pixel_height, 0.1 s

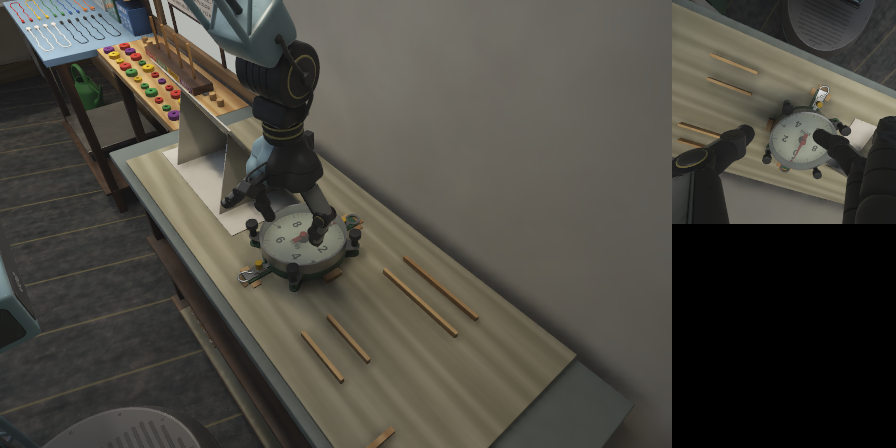R -71 517 546, 0 100 1, -83 0 56, 79, tips 0 -52 176, 30 122 160, 0 50 178, -30 124 157. Camera 722, 1 69 72, 100 -1 0

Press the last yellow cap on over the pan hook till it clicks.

done
